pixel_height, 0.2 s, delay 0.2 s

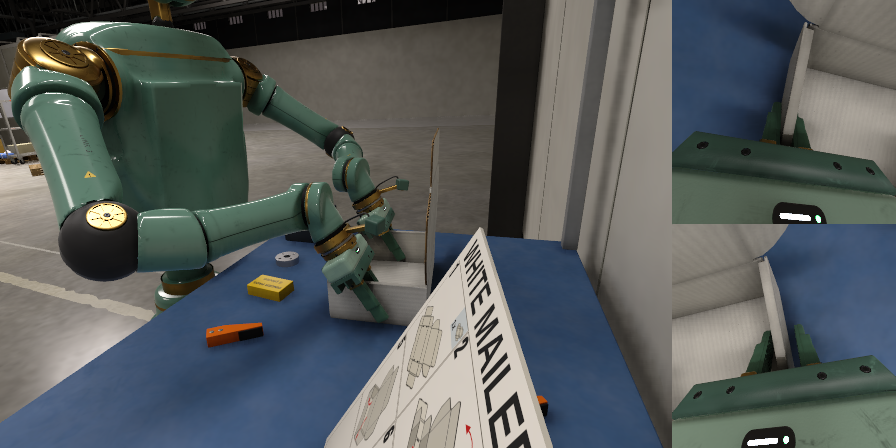R 55 348 562, 51 84 -16, -29 0 -96, 30. L 122 355 798, 48 87 -14, -29 0 -96, 9. Base. Camera 377, -2 33 94, 100 6 0

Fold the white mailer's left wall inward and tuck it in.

R381279081501500506500 L399244041500500498521 B500500500
